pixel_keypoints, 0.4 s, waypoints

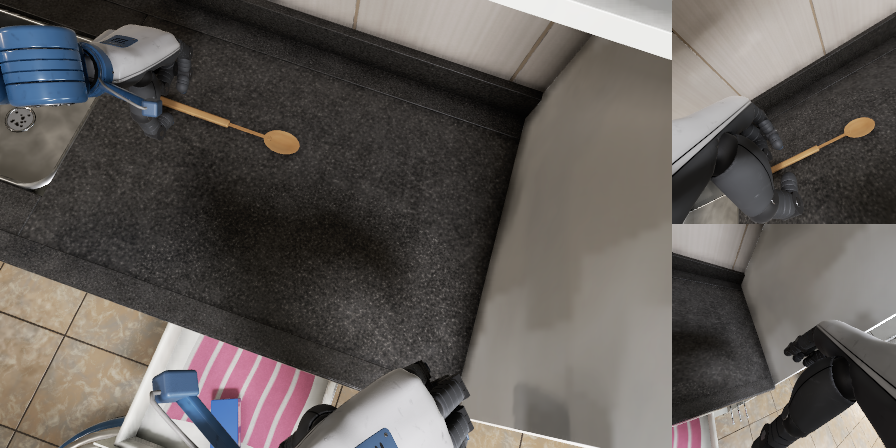R 25 201 518, -7 31 95, 90 -40 19, 136, tips 21 -15 175, 30 148 177, 6 149 178, -18 150 173, -40 147 146. L -265 -194 810, 2 35 94, -27 90 -33, 25, tips 24 -34 155, 24 -99 156, 9 -62 105, -14 -57 94, -30 -55 85. Camera 854, 7 -30 -95

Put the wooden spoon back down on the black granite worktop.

done
